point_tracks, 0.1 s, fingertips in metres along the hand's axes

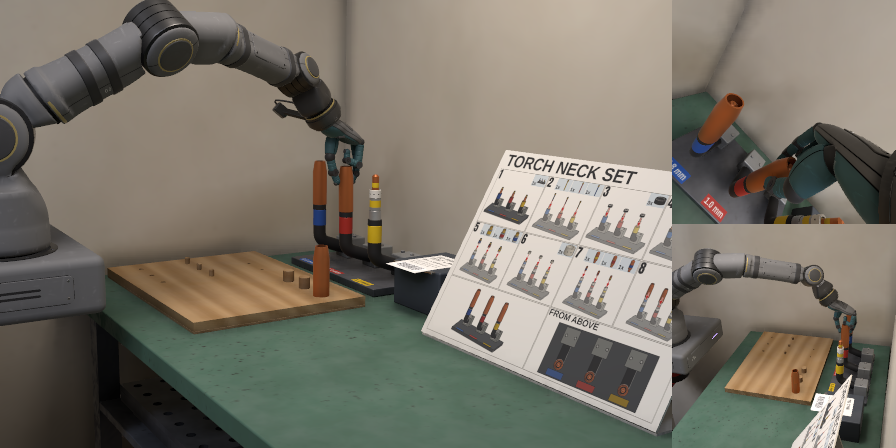R 18 -83 1620, 1 98 19, 84 -11 52, 12, tips 14 22 104, 14 54 105, 6 39 52. Base. Camera 396, 1 -98 -18
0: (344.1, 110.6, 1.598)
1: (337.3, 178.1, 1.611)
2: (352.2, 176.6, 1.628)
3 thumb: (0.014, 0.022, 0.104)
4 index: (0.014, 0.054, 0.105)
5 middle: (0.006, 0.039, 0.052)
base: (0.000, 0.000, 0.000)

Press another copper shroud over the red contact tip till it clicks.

0: (344.3, 109.2, 1.597)
1: (340.0, 176.4, 1.614)
2: (349.3, 175.5, 1.624)
3 thumb: (0.014, 0.037, 0.100)
4 index: (0.015, 0.040, 0.100)
5 middle: (0.006, 0.038, 0.052)
